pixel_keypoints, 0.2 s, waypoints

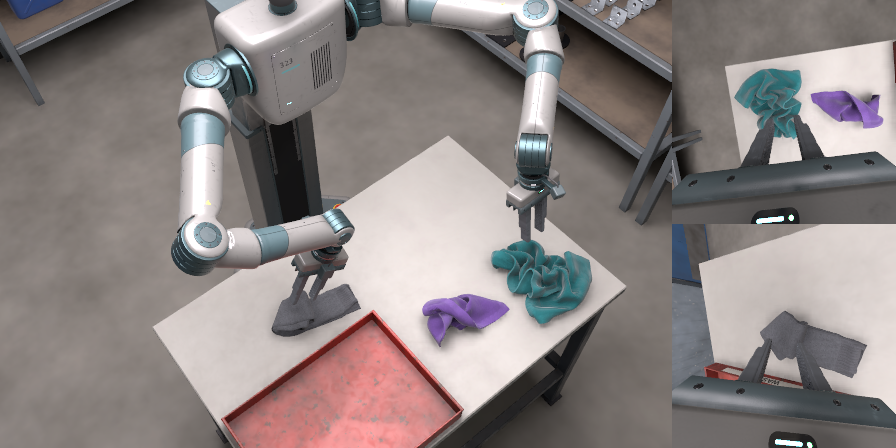R -83 185 1827, -32 68 66, 84 -13 53, 46. L 484 17 1757, 18 69 70, -79 53 -31, 37. Base. Camera 1690, -6 -57 -82

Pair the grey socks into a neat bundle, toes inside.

R460571479443620488469606485 L693457500686518500702500500 B500500500
